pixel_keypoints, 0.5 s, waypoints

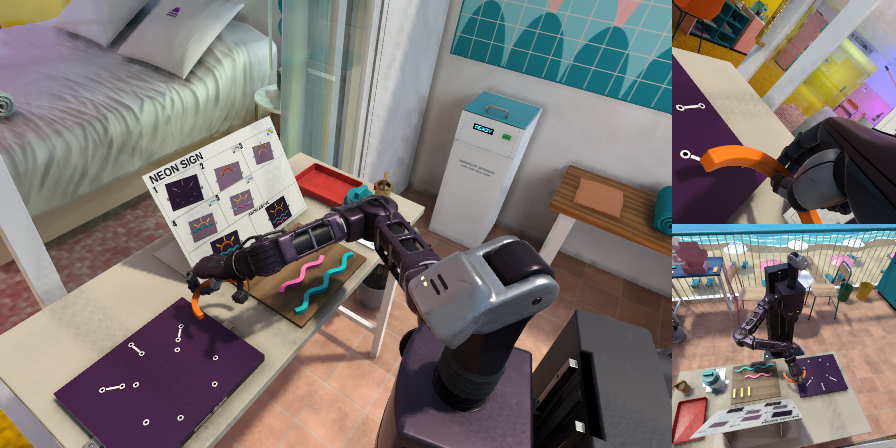R -284 147 915, -34 68 65, -90 -44 -1, 6, tips 14 42 101, 17 61 106, 4 60 106, -7 27 56, -16 28 53. Base. Camera 812, 8 -77 -64

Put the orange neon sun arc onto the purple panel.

R327617398328670408318664408t501515492i500488497m500491497r499500501l501500500 B500500500
